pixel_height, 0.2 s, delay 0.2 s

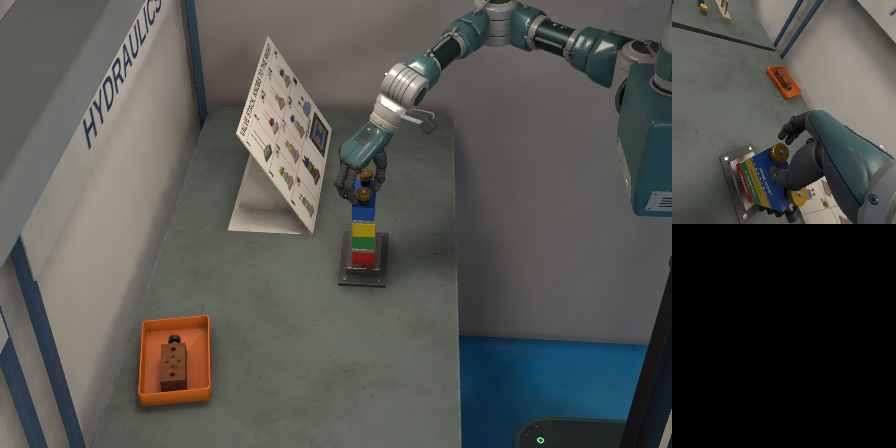R 42 1122 1464, 0 100 0, -84 0 -55, 44, tips 15 17 124, 24 77 125, 7 76 125, -10 40 66, -22 39 59. Base. Camera 1334, -1 64 77, 100 1 0

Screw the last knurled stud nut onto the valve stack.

R363191211500500500498t500502500i500498500m500498500r500500499l500500500 B500500500
